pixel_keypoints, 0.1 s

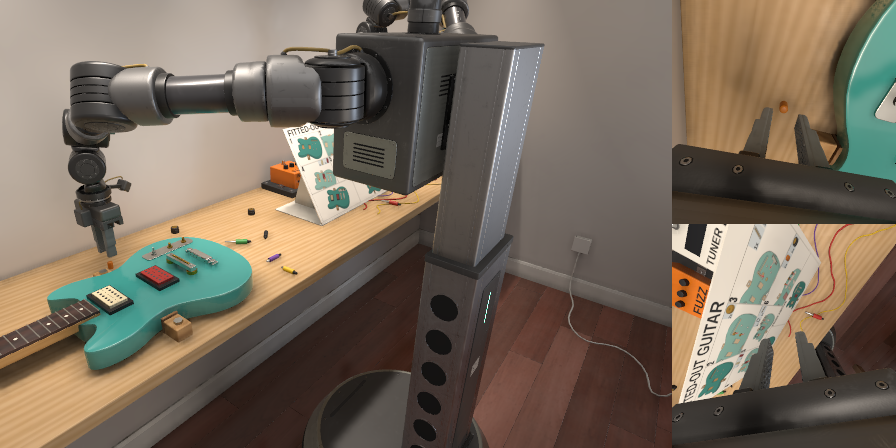R 101 -380 1402, -3 91 42, 100 -1 9, 28. L -542 59 1035, -2 90 43, 83 26 -50, 28. Base. Camera 560, 3 -90 -43

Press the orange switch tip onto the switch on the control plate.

R533263500 L263478509 B500500500
